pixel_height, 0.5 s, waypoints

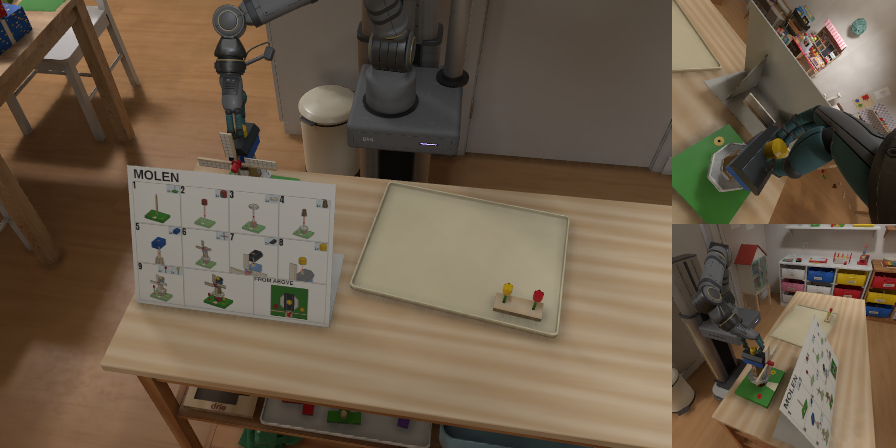R -244 820 1011, -1 100 1, -9 1 -100, 31, tips 12 18 105, 20 61 105, 5 61 105. Base. Camera 1055, -3 75 66, 100 5 0

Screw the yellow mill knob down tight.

R239128233499400498490t500506500i500495500m500495500 B500500500
